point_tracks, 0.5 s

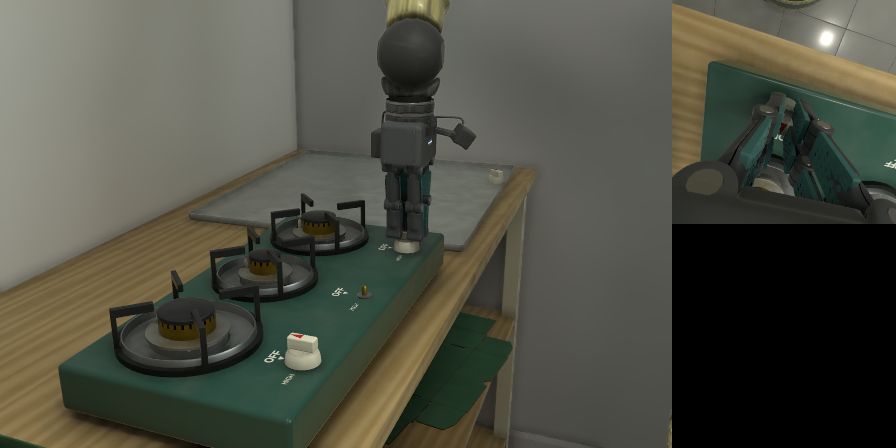R 98 1 985, 1 95 32, -39 30 -87, 11. Camera 417, -1 -95 -32
0: (408.2, 137.8, 0.947)
1: (409.8, 220.3, 0.999)
2: (402.9, 227.0, 0.972)

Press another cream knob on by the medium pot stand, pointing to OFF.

0: (408.2, 136.4, 0.947)
1: (411.1, 217.7, 1.004)
2: (401.4, 227.0, 0.966)
